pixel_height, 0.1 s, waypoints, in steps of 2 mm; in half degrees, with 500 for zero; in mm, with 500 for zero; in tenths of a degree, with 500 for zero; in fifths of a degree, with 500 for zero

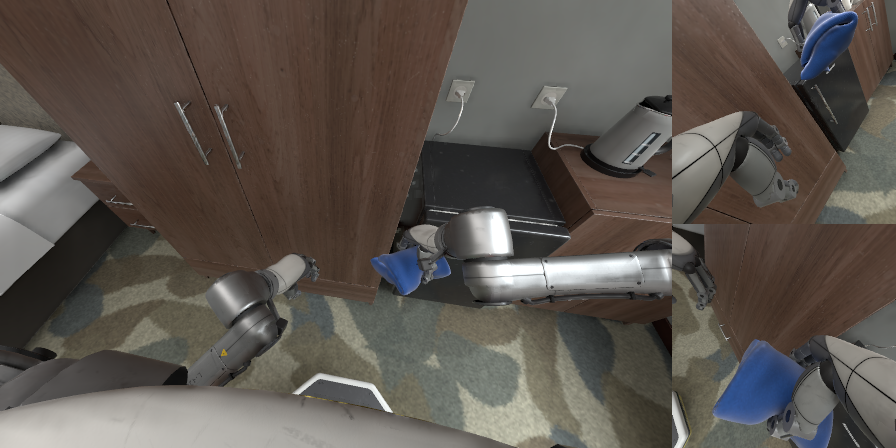R 185 539 292, 5 99 -16, -32 17 93, 52, tips 12 11 133, 25 79 135, 7 78 136, -11 80 132. L -82 611 278, 10 99 14, -56 17 -81, 36, tips 14 -25 134, 25 -77 135, 6 -77 136, -11 -77 131. Base. Head 10 52. Camera 1405, 0 79 61, 100 0 0

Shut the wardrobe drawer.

R410270421500500500486t501521498i499488497m500490497r501495499 L304287385500500500501t500500500r500500501 B500500500 E497500
